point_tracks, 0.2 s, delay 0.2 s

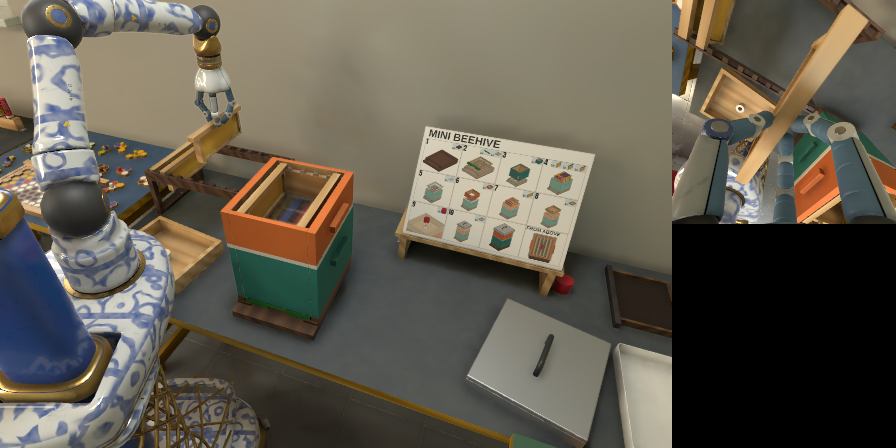R -325 -286 1180, -5 76 64, 93 27 -24, 19, tips 0 -21 146, 12 10 145, -12 10 144. Base. Camera 884, 0 -78 -62
0: (210.8, 75.9, 1.103)
1: (210.6, 117.5, 1.184)
2: (222.7, 120.5, 1.175)
3: (0.000, -0.021, 0.146)
4: (0.012, 0.010, 0.145)
5: (-0.012, 0.010, 0.144)
base: (0.000, 0.000, 0.000)

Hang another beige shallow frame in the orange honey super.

0: (226.5, 65.3, 1.021)
1: (227.7, 111.5, 1.100)
2: (235.9, 113.4, 1.094)
3: (0.000, -0.013, 0.142)
4: (0.006, 0.004, 0.142)
5: (-0.007, 0.005, 0.141)
